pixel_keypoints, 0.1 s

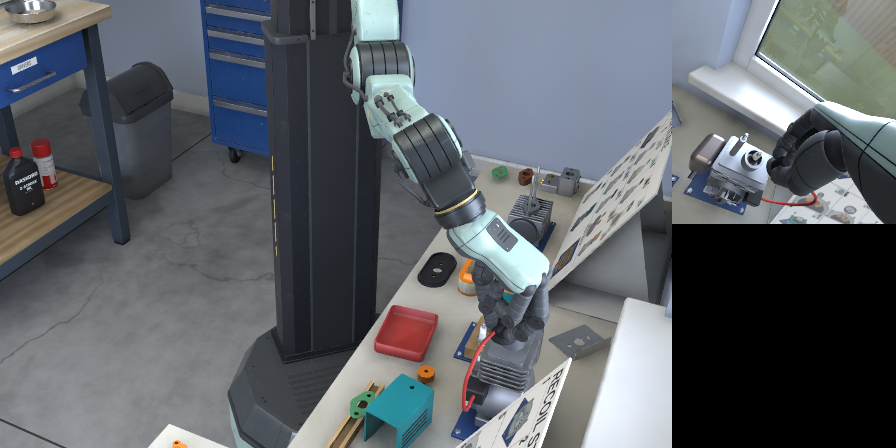R 224 129 1063, 0 84 54, 84 29 -45, 11, tips 19 41 149, 31 70 150, 7 71 150, -13 52 67. Camera 887, 0 -85 -53

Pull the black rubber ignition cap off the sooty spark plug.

R675550512658655509671664513t502518494i498492497m500491496r500499500
